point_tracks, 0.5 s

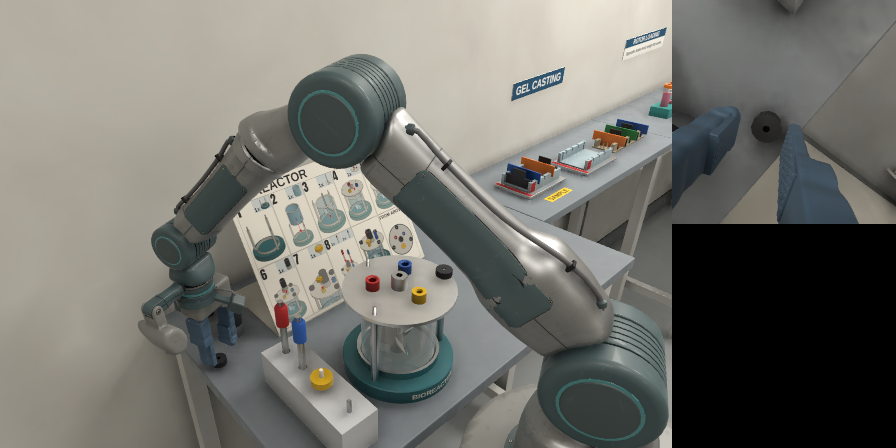R -227 238 935, 4 87 50, -49 45 -74, 39. Base. Camera 698, -4 -87 -49
0: (197.8, 302.3, 0.875)
1: (220.1, 344.4, 0.957)
2: (198.2, 365.4, 0.913)
base: (0.000, 0.000, 0.000)

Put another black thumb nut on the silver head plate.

0: (201.4, 312.5, 0.889)
1: (223.0, 353.0, 0.971)
2: (201.6, 374.1, 0.927)
